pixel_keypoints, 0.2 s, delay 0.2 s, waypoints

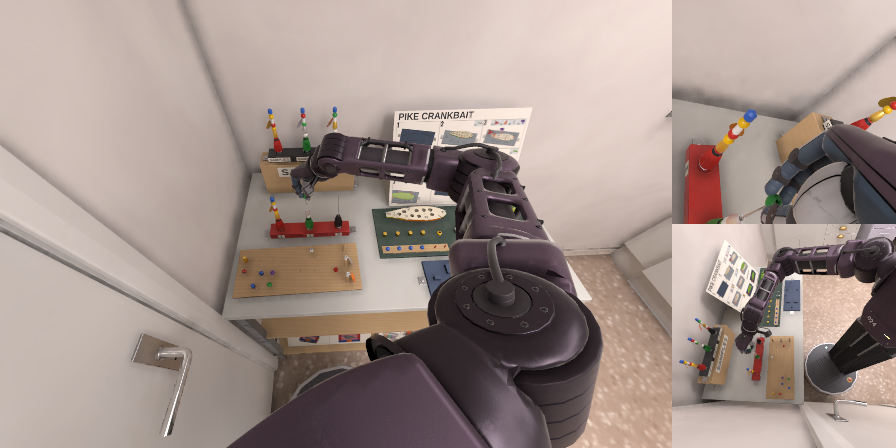R -83 -79 665, 0 58 81, -76 -53 38, 6, tips 12 29 105, 20 48 106, 6 48 105, -8 34 52, -18 33 47. Base. Head -34 54. Camera 669, 0 -59 -81

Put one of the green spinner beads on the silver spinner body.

R464413532472466530467461525t501505498i500497499m500497499r500500500l500500500 B500500501
